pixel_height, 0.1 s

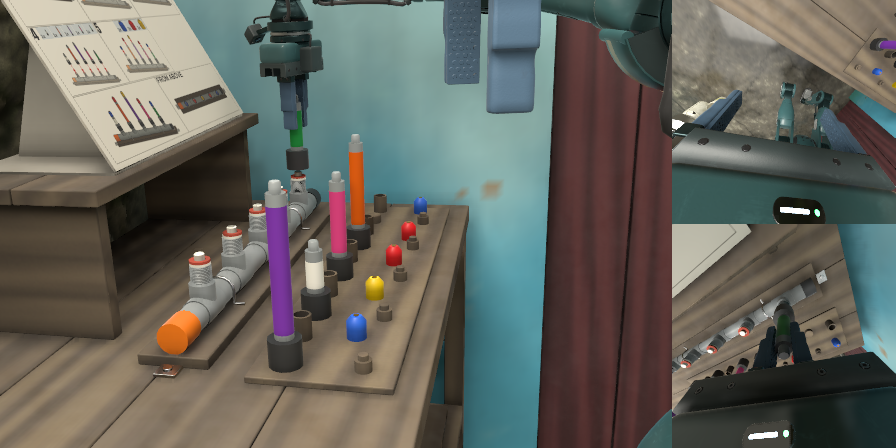R -71 187 1177, 0 100 0, 49 0 87, 19. L 77 43 407, 0 100 0, -2 0 100, 110. Base. Camera 365, -1 29 96, 100 4 0

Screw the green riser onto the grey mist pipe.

R295122173500500500482 L482072321 B500500500
